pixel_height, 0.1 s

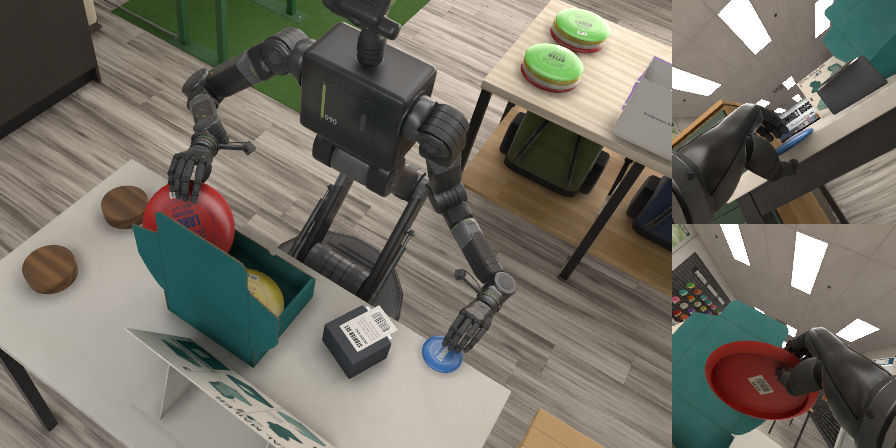R -208 1105 932, -13 42 -90, -6 -91 -41, 0, tips 17 42 121, 24 56 125, 4 56 123, -12 56 120, -27 56 109. L 417 1369 747, -54 49 -68, 31 87 39, 45, tips 15 -17 124, 21 -76 125, 4 -77 125, -12 -77 122, -28 -79 109. Base. Camera 1378, 8 78 62, 99 -10 0

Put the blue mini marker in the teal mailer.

R211211272500483501500t499514494i496484492m500494497r500498499l500499500 L448343008500500500501t500500500i500499500m500500500r500500500l500500500 B500500500
